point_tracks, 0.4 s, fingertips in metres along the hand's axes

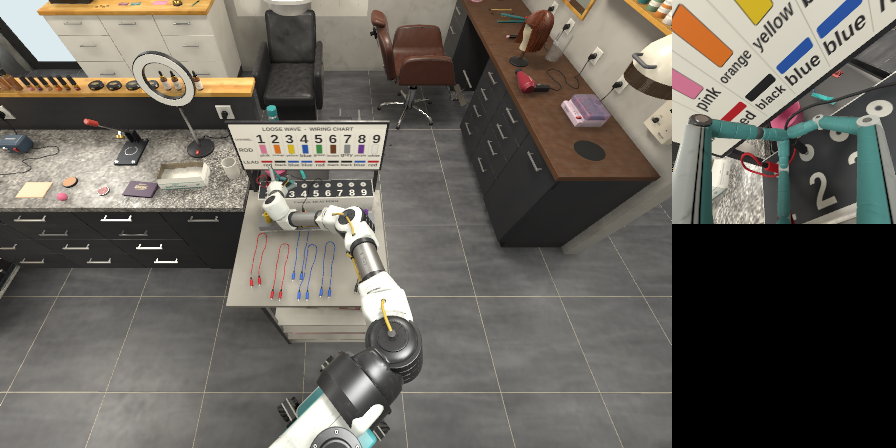R -261 -224 1329, -12 -55 83, 34 76 55, 0, tips 0 0 166, 7 6 167, -6 3 166. Base. Head -42 57. Camera 2045, 0 -53 -85
0: (276.9, 185.8, 1.230)
1: (277.2, 172.3, 1.323)
2: (279.2, 176.0, 1.335)
3 thumb: (0.000, 0.000, 0.166)
4 index: (0.007, 0.006, 0.167)
5 middle: (-0.006, 0.003, 0.166)
base: (0.000, 0.000, 0.000)
head: (-0.725, 1.003)

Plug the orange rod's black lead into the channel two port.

0: (276.2, 188.6, 1.234)
1: (276.5, 174.1, 1.326)
2: (279.0, 179.4, 1.341)
3 thumb: (0.000, 0.013, 0.157)
4 index: (-0.009, -0.005, 0.156)
5 middle: (0.008, -0.005, 0.156)
head: (-0.723, 1.003)
